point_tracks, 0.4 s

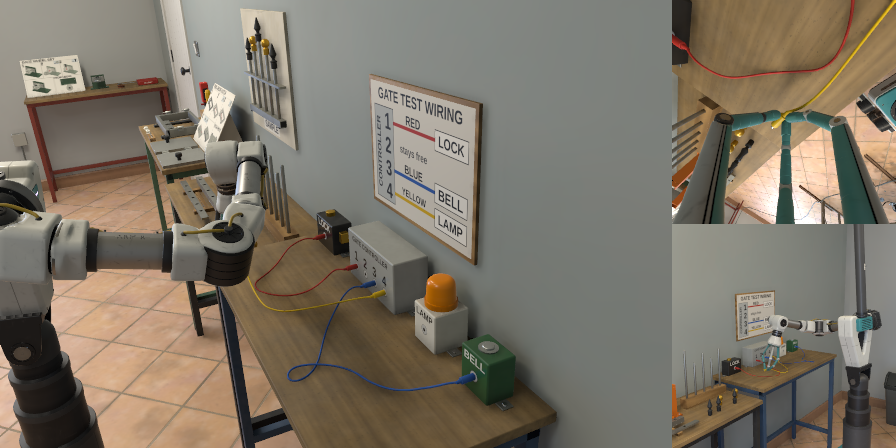R -242 65 1538, 7 75 66, -87 37 -33, 5, tips 0 -12 199, 5 6 197, -3 6 197. Base. Camera 720, -7 -92 -39
0: (235.2, 213.2, 1.458)
1: (248.1, 245.6, 1.542)
2: (239.3, 249.3, 1.534)
3: (0.000, -0.012, 0.199)
4: (0.005, 0.006, 0.197)
5: (-0.003, 0.006, 0.197)
base: (0.000, 0.000, 0.000)

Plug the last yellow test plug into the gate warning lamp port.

0: (239.9, 228.4, 1.359)
1: (276.1, 250.2, 1.441)
2: (252.3, 262.6, 1.448)
3: (0.000, 0.022, 0.182)
4: (-0.030, -0.017, 0.175)
5: (0.031, -0.019, 0.174)
